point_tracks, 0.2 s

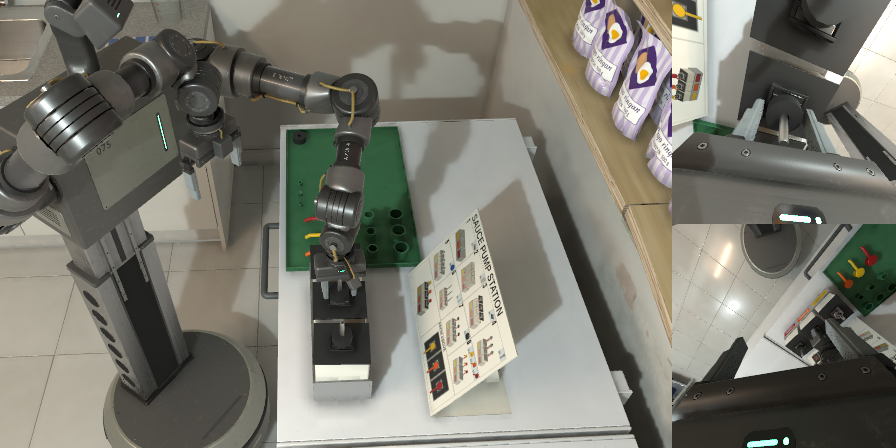R -237 -96 1295, 0 67 74, 58 -60 55, 110. L 9 158 1531, 0 68 74, -99 10 -9, 55. Base. Camera 1434, 0 -67 -74
0: (206.5, 127.4, 1.206)
1: (192.4, 193.7, 1.259)
2: (236.8, 156.8, 1.331)
10: (338.8, 257.6, 1.442)
11: (322.9, 292.1, 1.527)
12: (354.4, 288.5, 1.534)
base: (0.000, 0.000, 0.000)

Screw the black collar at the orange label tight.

0: (206.6, 127.3, 1.207)
1: (192.5, 193.6, 1.259)
2: (236.9, 156.7, 1.331)
10: (338.9, 257.8, 1.442)
11: (325.8, 298.0, 1.516)
12: (351.5, 282.9, 1.546)
base: (0.000, 0.000, 0.001)
